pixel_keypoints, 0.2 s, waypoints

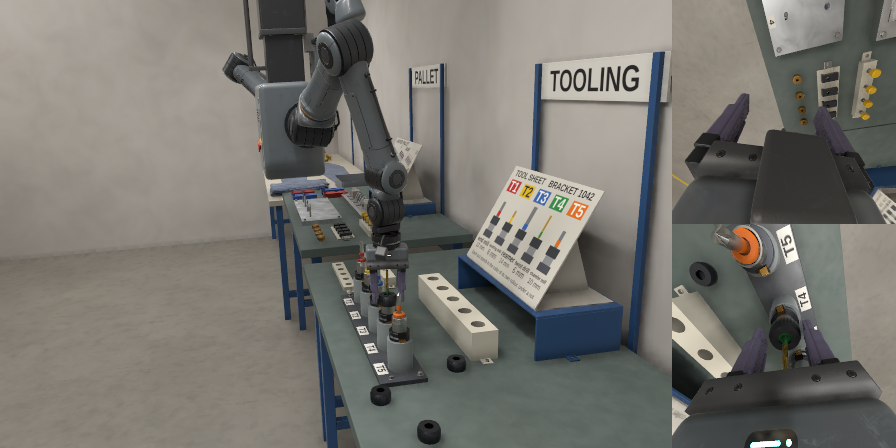R 123 169 1266, 5 97 25, -100 4 4, 51. L -138 -222 2272, 5 97 25, 97 1 -25, 94. Base. Camera 1446, -5 -97 -25

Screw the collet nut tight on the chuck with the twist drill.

R549532500557603505545607495 B500500500
